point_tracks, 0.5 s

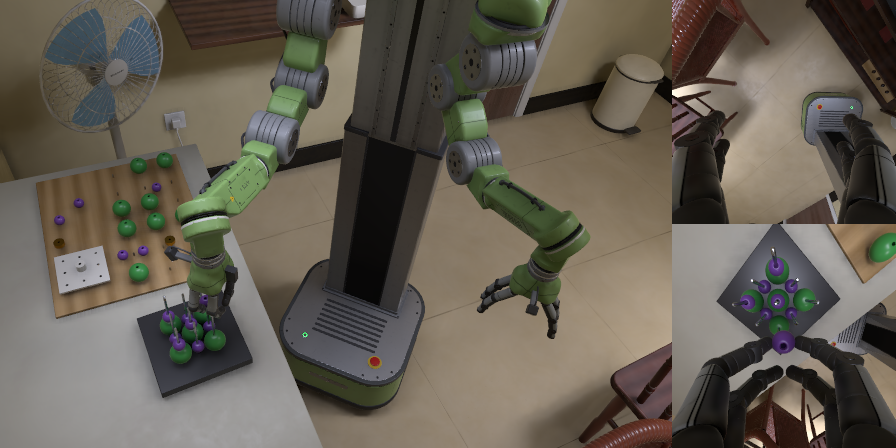R -243 158 1174, -8 66 75, 31 -70 65, 21, tips 18 -19 147, 18 18 147, -18 9 143, -18 -9 143. L 383 189 1233, -8 67 74, -93 -33 19, 126, tips 18 74 147, 18 -74 147, -18 -74 147, -18 74 147. Base. Camera 1993, 8 -67 -74
0: (209.3, 265.8, 1.085)
1: (209.4, 310.0, 1.161)
2: (218.3, 294.0, 1.188)
3: (0.018, -0.019, 0.147)
4: (0.018, 0.018, 0.147)
5: (-0.018, 0.009, 0.143)
6: (-0.018, -0.009, 0.143)
10: (535.9, 278.8, 1.144)
11: (483.1, 300.7, 1.247)
12: (551.5, 325.4, 1.219)
13: (0.018, 0.074, 0.147)
14: (0.018, -0.074, 0.147)
15: (-0.018, -0.074, 0.147)
16: (-0.018, 0.074, 0.147)
base: (0.000, 0.000, 0.000)

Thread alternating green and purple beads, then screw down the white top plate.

0: (213.5, 271.3, 1.078)
1: (215.0, 313.0, 1.158)
2: (220.9, 302.6, 1.175)
3: (0.018, -0.013, 0.145)
4: (0.018, 0.008, 0.144)
6: (-0.018, -0.008, 0.143)
10: (536.0, 278.6, 1.144)
11: (483.1, 300.5, 1.247)
12: (551.5, 325.2, 1.219)
